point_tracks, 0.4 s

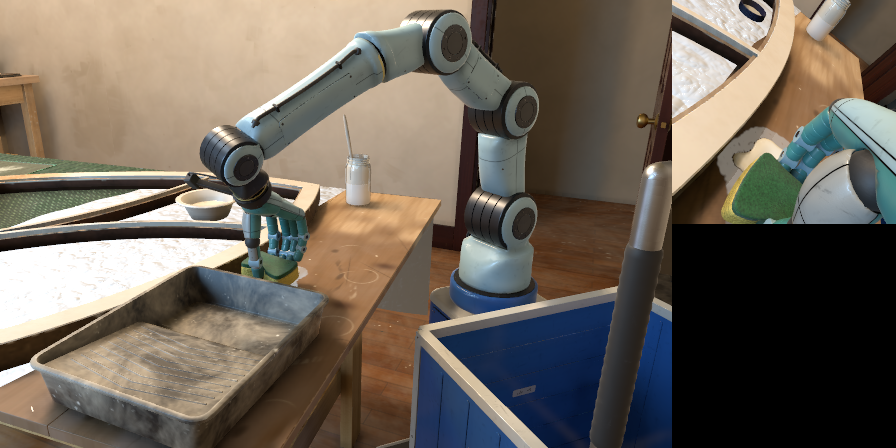R -126 72 1047, 0 94 33, 41 -31 86, 39, tips 19 22 149, 24 79 150, 4 79 150, -15 74 146, -33 74 130. Camera 1251, 0 -94 -34
0: (264.9, 200.0, 1.007)
1: (259.5, 267.2, 1.022)
2: (275.6, 255.6, 1.073)
3: (0.019, 0.022, 0.149)
4: (0.024, 0.079, 0.150)
5: (0.004, 0.079, 0.150)
6: (-0.015, 0.074, 0.146)
7: (-0.033, 0.074, 0.130)

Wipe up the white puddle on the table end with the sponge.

0: (261.8, 201.2, 1.012)
1: (257.4, 266.2, 1.034)
2: (271.6, 258.0, 1.071)
3: (0.018, 0.030, 0.148)
4: (0.024, 0.074, 0.149)
5: (0.004, 0.076, 0.149)
6: (-0.015, 0.072, 0.145)
7: (-0.033, 0.075, 0.130)
